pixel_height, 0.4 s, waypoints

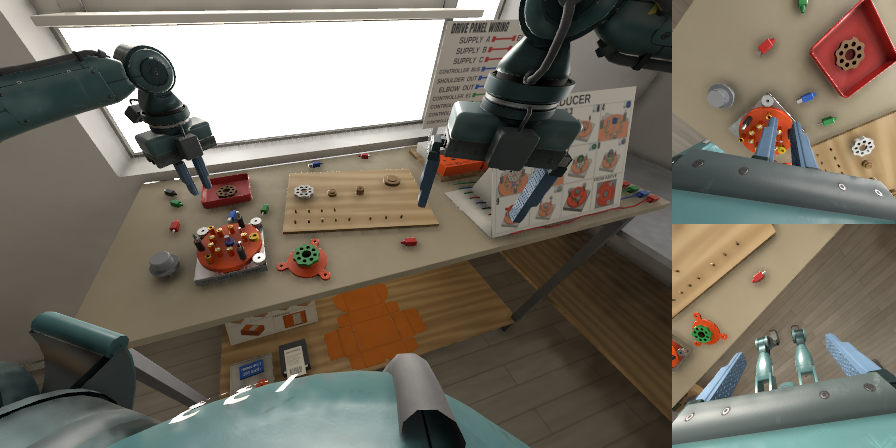R 181 206 260, 0 100 0, 97 0 -26, 110. L -284 287 424, 0 100 1, 60 -1 80, 19. Base. Camera 425, 0 68 73, 100 0 0

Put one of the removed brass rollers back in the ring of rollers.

R468203219500500500500 L202211097499492500500 B500500500
